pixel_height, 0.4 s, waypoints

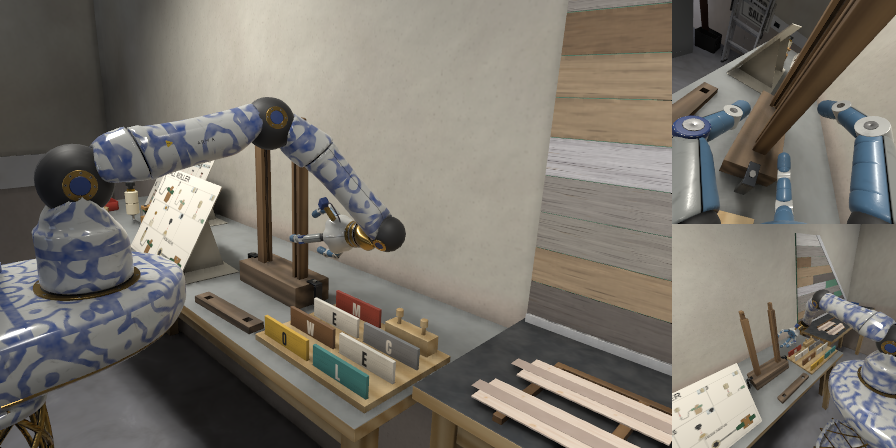R -55 346 1142, -66 23 71, 73 0 68, 85, tips 0 -51 147, 44 25 147, -44 25 147. Base. Camera 497, 0 27 96, 100 -2 0

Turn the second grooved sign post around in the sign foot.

R304233140500501500500t500501500i500500500m500500500
